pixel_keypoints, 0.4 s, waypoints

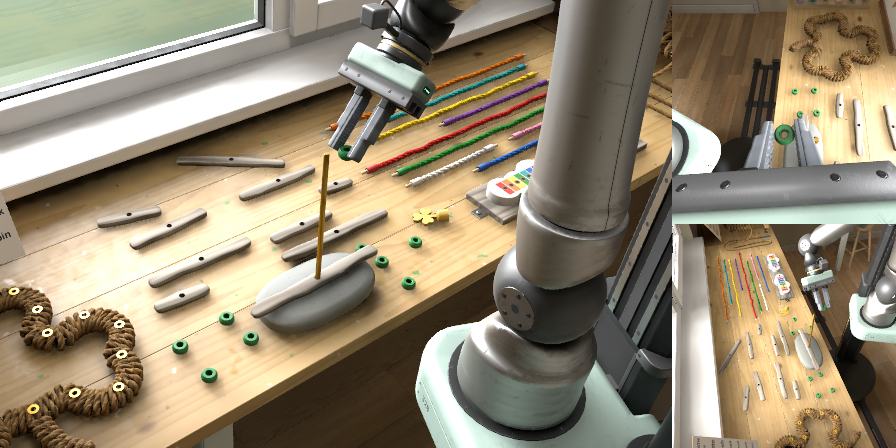R 15 -98 961, -51 86 7, -73 -48 48, 22. Base. Camera 1617, 7 -76 -65

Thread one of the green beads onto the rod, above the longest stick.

R571269502522392512512381503 B499500500
